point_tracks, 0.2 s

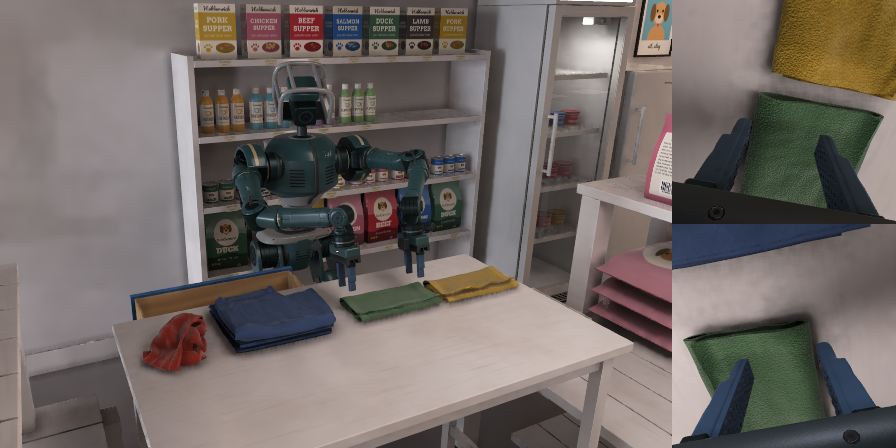R 33 181 1792, 8 98 17, -45 -12 88, 54. L 249 150 1894, 8 98 18, 45 13 -89, 54. Base. Camera 1723, 1 -95 -33
0: (343.0, 244.5, 1.771)
1: (352.0, 286.2, 1.759)
2: (340.4, 281.1, 1.825)
10: (411.6, 233.3, 1.873)
11: (420.5, 272.7, 1.861)
12: (407.3, 268.1, 1.927)
base: (0.000, 0.000, 0.000)

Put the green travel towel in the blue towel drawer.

0: (343.2, 248.0, 1.774)
1: (351.9, 289.7, 1.763)
2: (340.4, 284.3, 1.828)
10: (411.2, 236.7, 1.876)
11: (420.1, 276.0, 1.864)
12: (406.9, 271.3, 1.930)
